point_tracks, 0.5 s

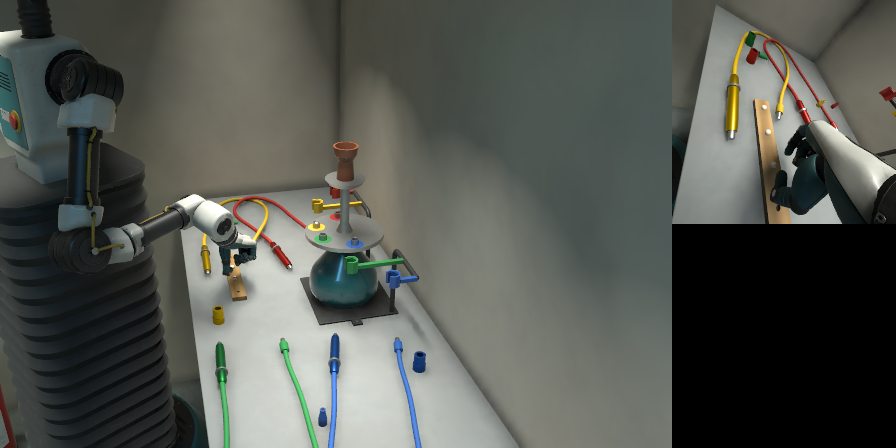R -262 121 1734, -1 90 44, 36 -41 84, 13, tips 17 27 106, 17 67 108, 6 43 74, -10 41 65, -22 39 59. Base. Camera 922, 1 -90 -44
0: (231.2, 228.2, 1.681)
1: (230.8, 272.5, 1.721)
2: (236.9, 266.6, 1.748)
3: (0.017, 0.027, 0.106)
4: (0.017, 0.067, 0.108)
5: (0.006, 0.043, 0.074)
6: (-0.010, 0.041, 0.065)
7: (-0.022, 0.039, 0.059)
base: (0.000, 0.000, 0.000)

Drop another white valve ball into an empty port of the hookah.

0: (231.8, 239.8, 1.702)
1: (231.4, 283.4, 1.742)
2: (237.6, 277.2, 1.770)
3: (0.017, 0.026, 0.107)
7: (-0.021, 0.040, 0.059)
